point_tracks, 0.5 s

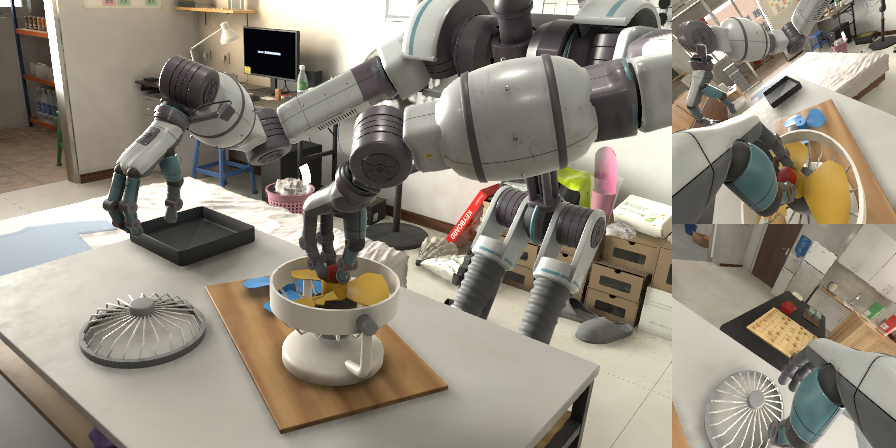R -324 -9 1079, -2 94 35, -64 26 -73, 57, tips 21 19 153, 34 96 155, 9 96 154. L -4 70 971, -1 93 35, 66 27 -70, 15, tips 23 -38 152, 34 -77 154, 8 -70 153. Camera 586, 3 -93 -36
0: (145.0, 151.4, 1.036)
1: (168.9, 212.7, 1.106)
2: (131.6, 223.6, 1.051)
3: (0.021, 0.019, 0.153)
4: (0.034, 0.096, 0.155)
5: (0.009, 0.096, 0.154)
10: (333.6, 195.2, 0.928)
11: (339.9, 270.9, 0.959)
12: (325.4, 263.8, 0.983)
13: (0.023, -0.038, 0.152)
14: (0.034, -0.077, 0.154)
15: (0.008, -0.070, 0.153)

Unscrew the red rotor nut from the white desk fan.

0: (144.9, 151.5, 1.037)
1: (168.7, 212.8, 1.107)
2: (131.5, 223.7, 1.052)
10: (335.6, 194.9, 0.930)
11: (339.8, 268.0, 0.969)
12: (327.9, 266.0, 0.975)
13: (0.028, -0.062, 0.144)
14: (0.031, -0.060, 0.148)
15: (0.008, -0.063, 0.150)
